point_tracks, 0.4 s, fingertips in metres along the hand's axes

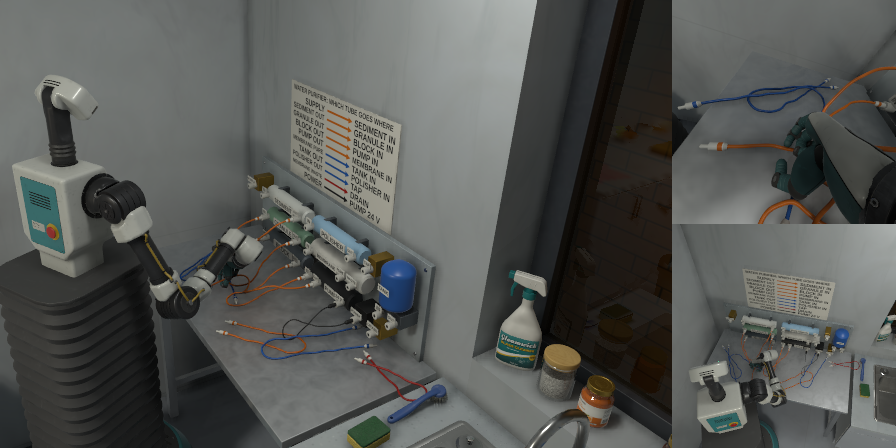R -401 208 2098, -36 88 30, -36 -43 83, 11, tips 17 29 107, 17 65 108, 6 44 70, -10 41 63, -21 39 58. Base. Camera 1970, 5 -90 -44
0: (230.4, 252.9, 2.062)
1: (220.6, 285.1, 2.085)
2: (218.8, 280.6, 2.111)
3 thumb: (0.017, 0.029, 0.107)
4 index: (0.017, 0.065, 0.108)
5 middle: (0.006, 0.044, 0.070)
6 ring: (-0.010, 0.041, 0.063)
7 little: (-0.021, 0.039, 0.058)
base: (0.000, 0.000, 0.000)

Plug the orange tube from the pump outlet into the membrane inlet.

0: (230.3, 252.0, 2.061)
1: (220.3, 284.5, 2.082)
2: (218.3, 279.8, 2.109)
3 thumb: (0.018, 0.028, 0.107)
4 index: (0.018, 0.066, 0.107)
5 middle: (0.006, 0.044, 0.074)
6 ring: (-0.010, 0.040, 0.067)
7 little: (-0.021, 0.039, 0.061)
